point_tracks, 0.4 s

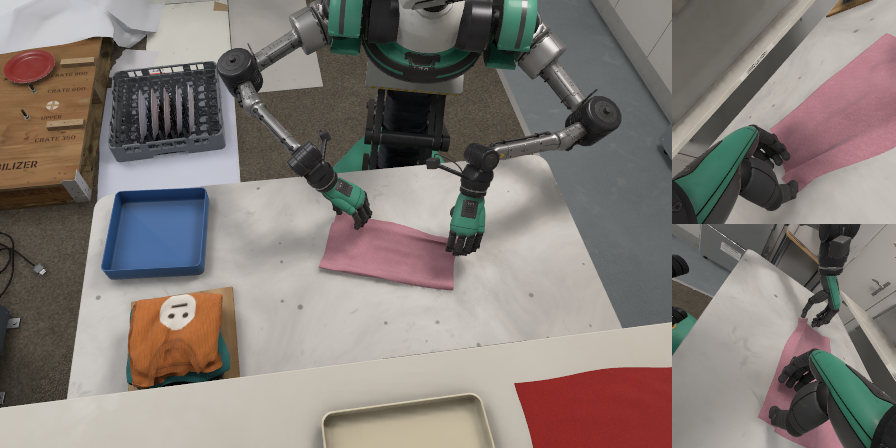R 33 -27 1275, -2 53 84, 97 22 -12, 35, tips 15 22 124, 21 72 125, 4 72 125, -12 73 122, -27 75 110. L 282 39 1236, -2 53 85, 20 -83 53, 30, tips 15 -24 124, 21 -69 125, 4 -69 125, -12 -70 122, -28 -72 109. Base. Camera 1093, 2 -53 -85
0: (350.4, 183.3, 1.174)
1: (337.6, 209.7, 1.278)
2: (359.0, 214.5, 1.272)
3: (0.015, 0.022, 0.124)
4: (0.021, 0.072, 0.125)
5: (0.004, 0.072, 0.125)
6: (-0.012, 0.073, 0.122)
7: (-0.027, 0.075, 0.110)
10: (462.5, 211.9, 1.134)
11: (452.0, 230.5, 1.249)
12: (450.3, 247.9, 1.223)
13: (0.015, -0.024, 0.124)
14: (0.021, -0.069, 0.125)
15: (0.004, -0.069, 0.125)
16: (-0.012, -0.070, 0.122)
17: (-0.028, -0.072, 0.109)
base: (0.000, 0.000, 0.000)

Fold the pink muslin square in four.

0: (349.9, 184.5, 1.178)
1: (337.3, 210.8, 1.283)
2: (358.7, 215.6, 1.276)
10: (461.4, 214.2, 1.142)
11: (451.0, 232.5, 1.257)
12: (449.3, 249.9, 1.231)
13: (0.015, -0.025, 0.124)
14: (0.021, -0.070, 0.125)
15: (0.004, -0.070, 0.125)
16: (-0.013, -0.070, 0.122)
